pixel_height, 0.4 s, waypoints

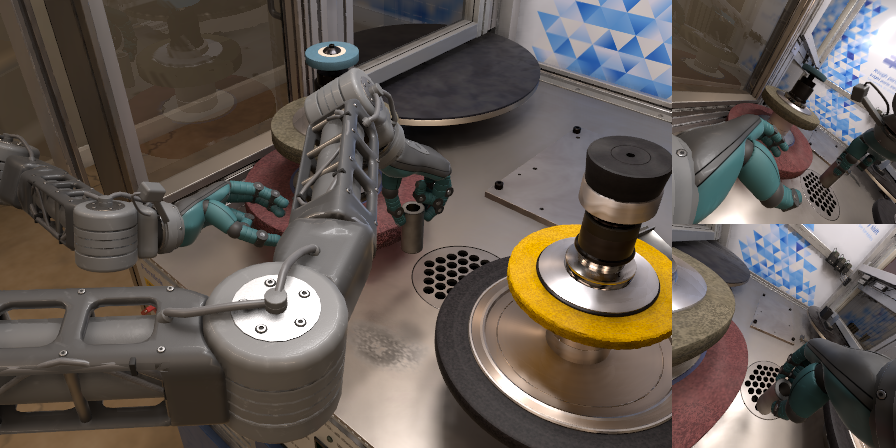R 89 530 716, 1 100 1, 90 -1 43, 24, tips 15 27 125, 25 66 126, 6 65 125, -10 42 56. L -102 522 691, 91 40 -1, -2 0 -100, 58, tips 15 -10 124, 24 -83 125, 6 -83 125, -10 -40 66. Camera 680, -2 61 79, 100 4 0

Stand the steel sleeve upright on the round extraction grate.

R456227104500467501486t502522493i498488497m500491496r500500501 L251220161500500500501t500500500i500500500m500501500r500500500
